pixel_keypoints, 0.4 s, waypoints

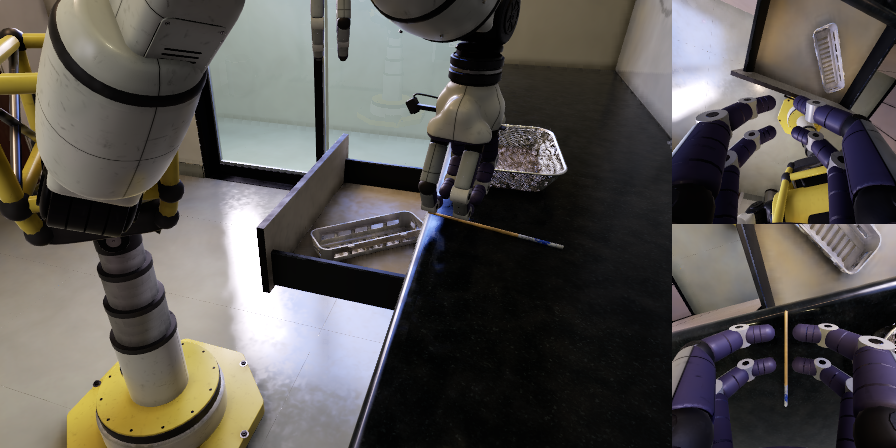R 226 -32 879, 0 86 51, 52 -44 74, 25, tips 29 -25 210, 29 25 210, -29 25 210, -29 -26 210. L -13 -429 1128, 0 86 51, 2 51 -86, 28, tips 29 27 235, 29 -26 234, -29 -26 234, -29 26 234. Camera 643, 0 -86 -51

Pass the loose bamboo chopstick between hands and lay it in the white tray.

R627396512615490514622476508t500503500i500496499m500496499r500504499 L493156500494240497494234503t500501500i500498500m500498500r500502500
